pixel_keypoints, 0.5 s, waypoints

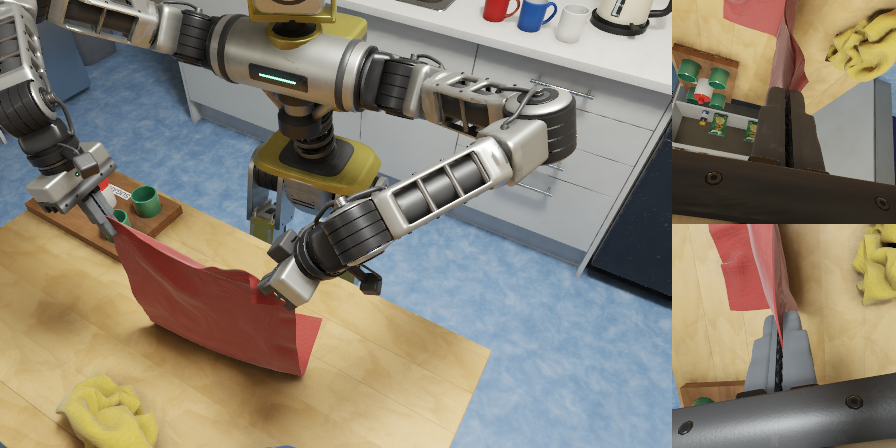R -354 3 808, 28 74 61, -40 66 -63, 2. L -95 84 732, -57 36 74, -40 66 -63, 2. Base. Camera 1691, 1 -69 -72

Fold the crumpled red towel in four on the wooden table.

R221467509270548505263560509 L466613510419652510425637506 B499500500
